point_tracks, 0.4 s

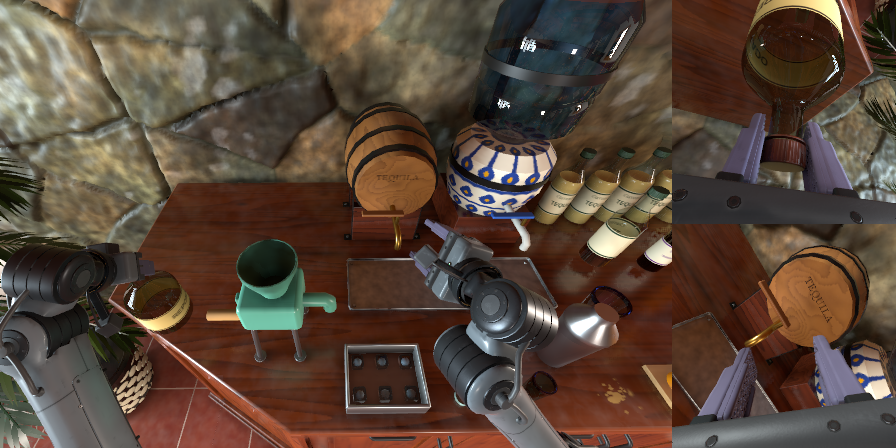R 165 32 534, -20 -36 91, 34 -90 -28, 56. L -397 92 582, -15 13 98, -97 18 -17, 37. Base. Head -14 46. Camera 1726, 0 -70 -72
0: (465.6, 274.7, 0.425)
1: (417.0, 258.5, 0.545)
2: (434.9, 221.9, 0.524)
10: (95.7, 271.0, 0.465)
11: (119.5, 272.4, 0.578)
12: (150.5, 266.6, 0.587)
base: (0.000, 0.000, 0.000)
head: (-0.248, 0.801)

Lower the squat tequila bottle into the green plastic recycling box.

0: (465.2, 275.3, 0.424)
1: (416.7, 258.9, 0.544)
2: (434.5, 222.4, 0.523)
10: (94.3, 270.9, 0.462)
11: (128.3, 270.4, 0.578)
12: (139.9, 268.2, 0.582)
base: (-0.048, 0.017, -0.011)
head: (-0.246, 0.804)
